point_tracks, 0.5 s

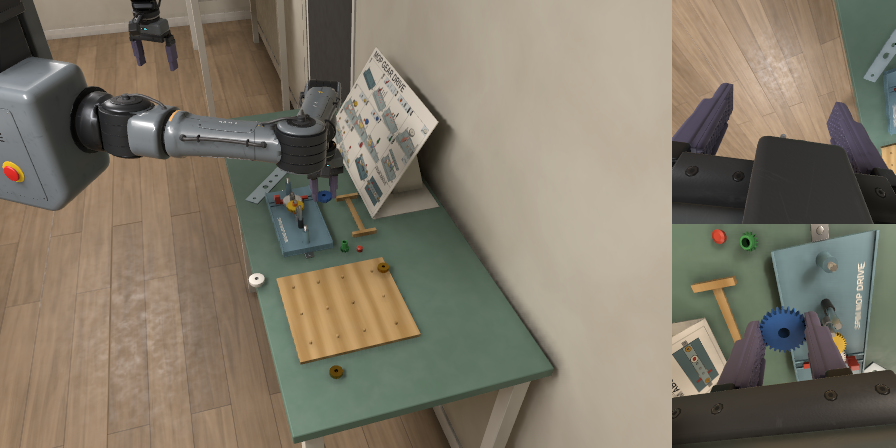R -32 -81 1503, 1 76 65, -96 19 -21, 40. L -506 -456 1599, 0 76 65, 95 20 -23, 94. Base. Camera 1067, 0 -76 -65
0: (321.8, 154.9, 1.425)
1: (333.7, 190.7, 1.509)
2: (312.1, 194.7, 1.497)
10: (147.2, 19.8, 1.521)
11: (174.2, 64.6, 1.585)
12: (138.8, 59.2, 1.612)
base: (0.000, 0.000, 0.000)

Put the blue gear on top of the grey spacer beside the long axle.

0: (294.4, 152.1, 1.468)
1: (300.4, 188.3, 1.549)
2: (292.9, 189.6, 1.544)
10: (147.2, 19.9, 1.521)
11: (174.2, 64.7, 1.586)
12: (138.9, 59.3, 1.612)
